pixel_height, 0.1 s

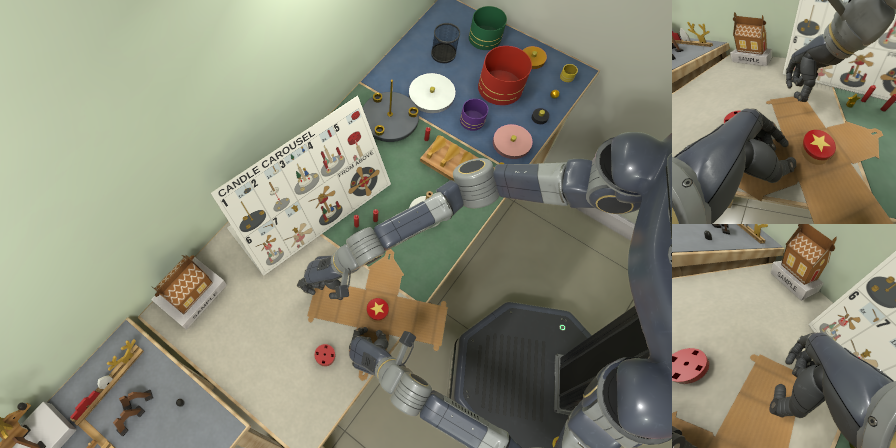R -105 1330 438, 2 96 -27, -97 9 24, 21, tips 16 21 107, 17 71 107, 6 43 73, -10 40 65, -21 39 59. L 15 1338 346, 15 77 62, 97 0 -24, 10, tips 15 -29 124, 15 -64 126, 6 -44 74, -10 -40 66, -21 -39 60. Base. Camera 1363, -5 90 43, 100 5 0

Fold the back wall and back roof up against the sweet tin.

R320295030500500500501t500501500i499501501m500500501r500500500l500500501 L371329021500500500501t500500500i500499500m499500500r500500500l500500500 B500500500
